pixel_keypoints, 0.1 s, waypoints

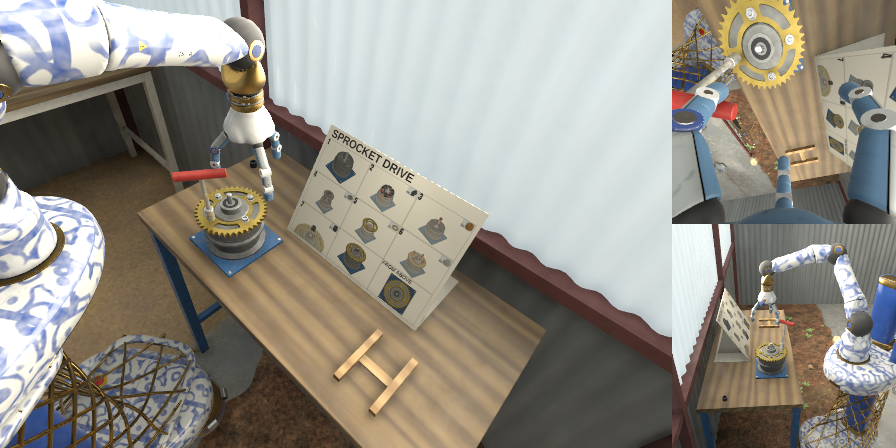R -166 -107 769, -7 68 73, 100 6 5, 133, tips 0 -75 146, 64 37 147, -65 37 147. Base. Camera 756, 7 -69 -72

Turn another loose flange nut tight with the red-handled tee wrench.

R403351475370425481450435474t500501500i501499500m500500500 B499500500
